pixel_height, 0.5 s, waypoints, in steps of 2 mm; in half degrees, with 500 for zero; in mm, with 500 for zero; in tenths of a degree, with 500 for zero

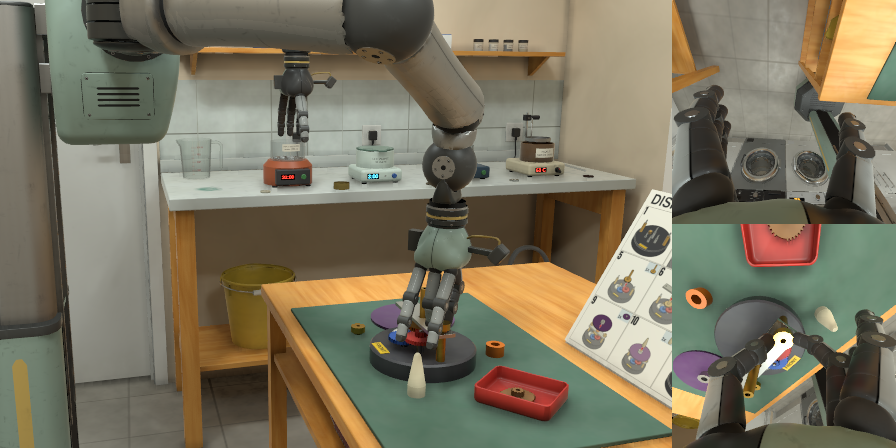R 160 370 1000, -1 100 0, -53 -1 -85, 18, tips 0 -19 144, 23 84 143, 0 16 146, -23 87 141. L -91 155 1671, 0 100 0, 28 0 -96, 126, tips 0 76 145, 23 -74 147, 0 -74 147, -23 -74 147. Base. Camera 1320, 0 22 98, 100 -1 0

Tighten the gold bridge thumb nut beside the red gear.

R440318476499619500485t500519492i500497502m500474487r500495503 L296131583500500500500 B500500500
